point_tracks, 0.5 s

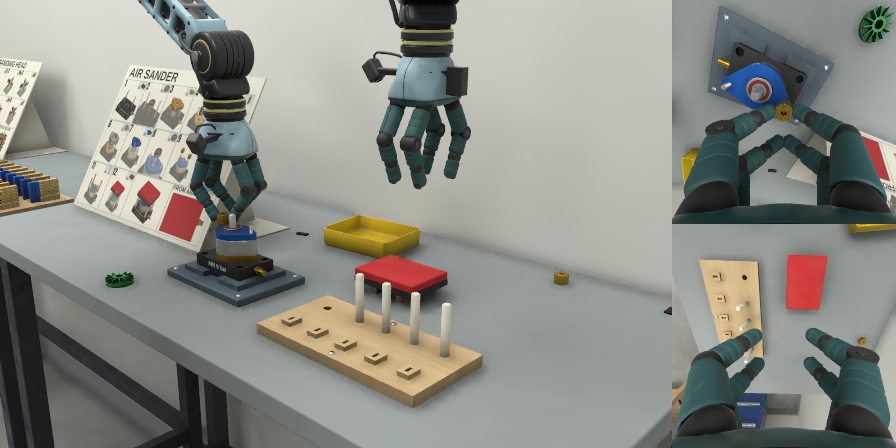R 104 -65 856, 0 96 29, 68 -22 70, 44, tips 18 -30 131, 19 30 131, -19 31 131, -19 -31 131. L -155 -21 1047, 1 96 29, -93 -10 36, 14, tips 19 15 130, 19 -15 130, -19 -6 127, -19 6 127. Base. Camera 1258, -1 -96 -29
0: (425.1, 66.2, 0.820)
1: (405.4, 173.2, 0.833)
2: (437.3, 164.3, 0.878)
3: (0.018, -0.030, 0.131)
4: (0.019, 0.030, 0.131)
5: (-0.019, 0.031, 0.131)
6: (-0.019, -0.031, 0.131)
10: (224.9, 127.2, 1.011)
11: (219.1, 207.7, 1.053)
12: (239.4, 209.9, 1.040)
13: (0.019, 0.015, 0.130)
14: (0.019, -0.015, 0.130)
15: (-0.019, -0.006, 0.127)
16: (-0.019, 0.006, 0.127)
base: (0.000, 0.000, 0.000)

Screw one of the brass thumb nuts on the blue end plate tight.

0: (425.0, 66.2, 0.820)
1: (405.4, 173.2, 0.833)
2: (437.3, 164.3, 0.878)
3: (0.019, -0.031, 0.131)
4: (0.019, 0.031, 0.131)
10: (225.9, 126.7, 1.010)
11: (224.8, 207.5, 1.050)
12: (235.5, 209.4, 1.040)
13: (0.019, 0.012, 0.129)
14: (0.019, -0.008, 0.129)
15: (-0.019, -0.008, 0.128)
16: (-0.019, 0.008, 0.128)
